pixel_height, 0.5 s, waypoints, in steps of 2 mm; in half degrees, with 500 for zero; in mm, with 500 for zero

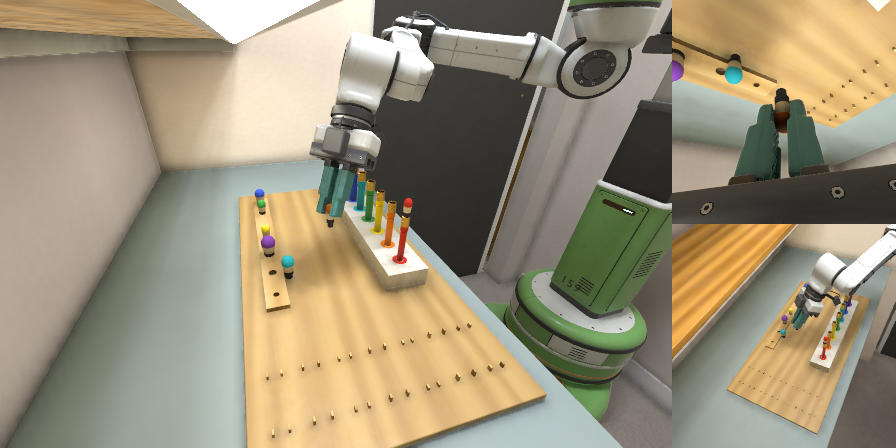R -6 222 426, -23 88 -41, 87 0 -49, 13. Camera 1293, 1 51 86, 100 -1 0

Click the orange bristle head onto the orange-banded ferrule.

R387180550500500499487
